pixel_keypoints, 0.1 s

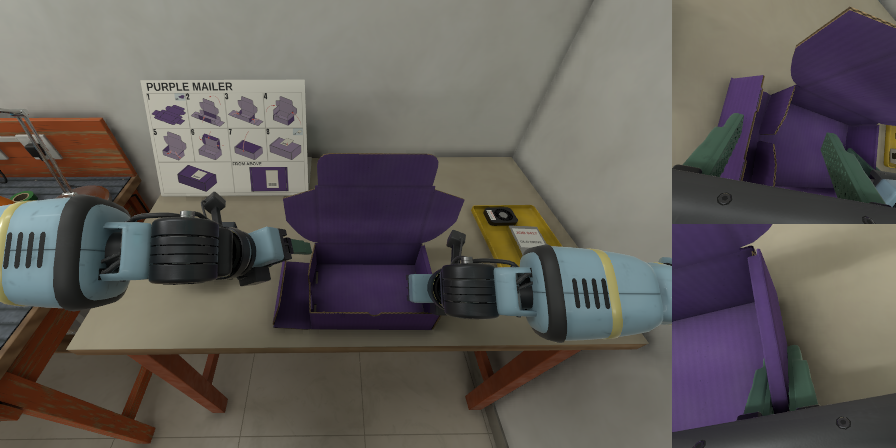R 184 132 607, 0 19 98, 100 1 0, 9. L -91 56 522, 39 12 91, 89 -31 -34, 75. Base. Head 0 47. Camera 556, 0 -68 -73

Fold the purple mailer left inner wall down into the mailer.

R611599508583593507591594508 L377552534457528489418563527
